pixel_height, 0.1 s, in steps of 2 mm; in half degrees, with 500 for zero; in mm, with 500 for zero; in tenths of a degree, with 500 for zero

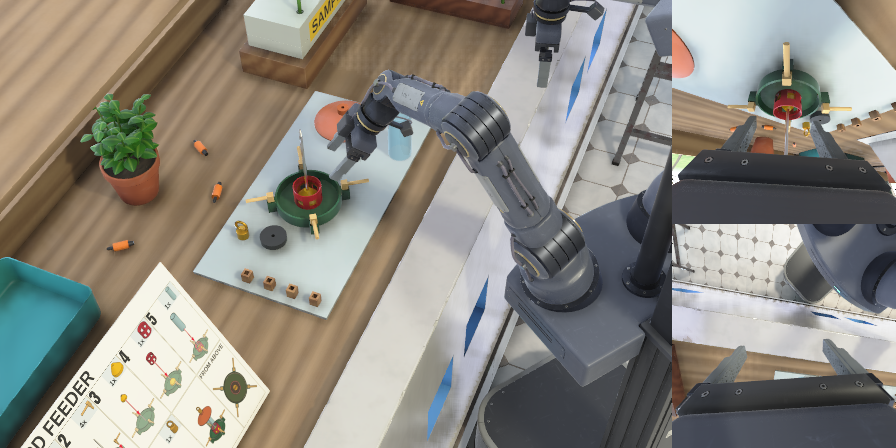R 356 1288 1497, 0 100 0, -18 0 -98, 110. L -88 1420 1368, -59 81 -4, 6 0 -100, 78. Base. Camera 2536, -5 77 64, 100 6 0

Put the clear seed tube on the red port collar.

R543062624 L352139574500502494493 B500500500
